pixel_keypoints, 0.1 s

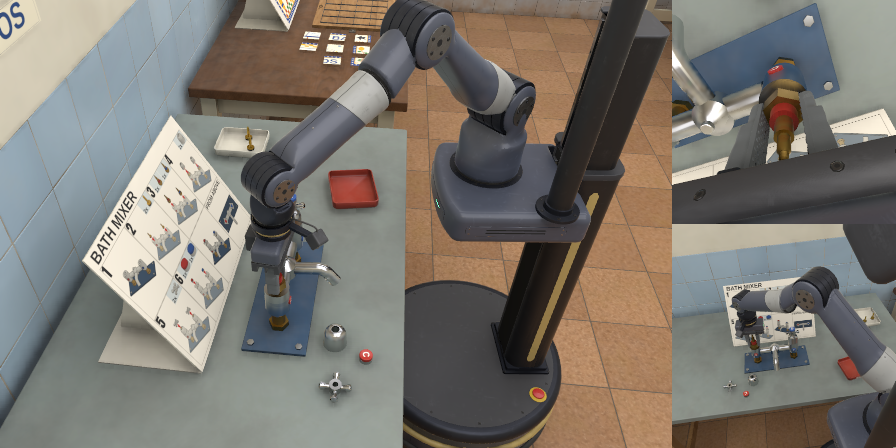R -106 99 1064, -2 75 66, -19 65 -74, 29. Base. Camera 1732, 2 -75 -66

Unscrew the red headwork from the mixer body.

R437507501438576490441588511 B500500500
